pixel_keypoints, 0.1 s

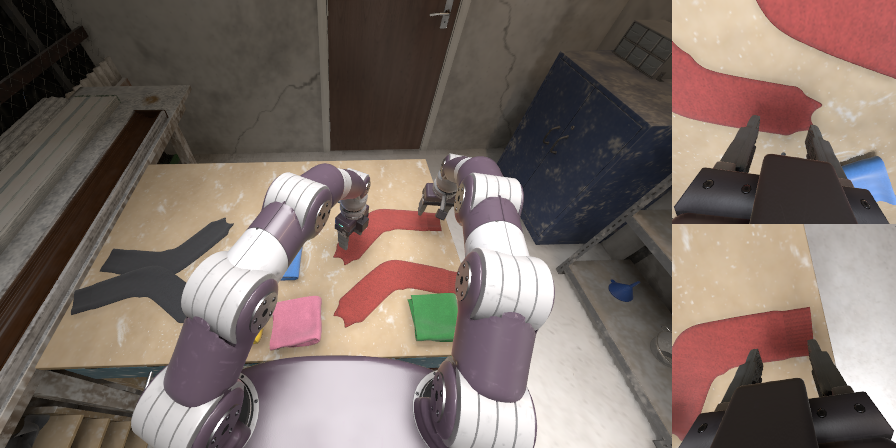R 308 -42 928, 2 44 90, 100 7 -5, 59. L 45 41 871, 0 62 79, -64 61 -48, 60. Base. Head 0 52. Camera 1597, 0 -61 -79

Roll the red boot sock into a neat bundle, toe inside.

R605450506 L515482505 B500500500
